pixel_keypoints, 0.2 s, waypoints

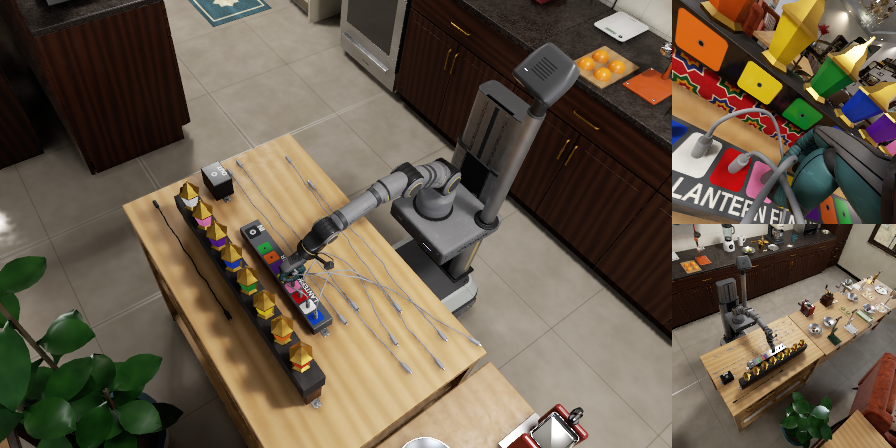R -135 171 1583, -4 66 75, -96 19 -22, 0, tips 15 29 91, 16 45 92, 6 36 60. Base. Camera 1444, 5 -60 -80

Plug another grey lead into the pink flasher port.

R454547500458582500452584500t501509496i502492495m500500497 B500500500
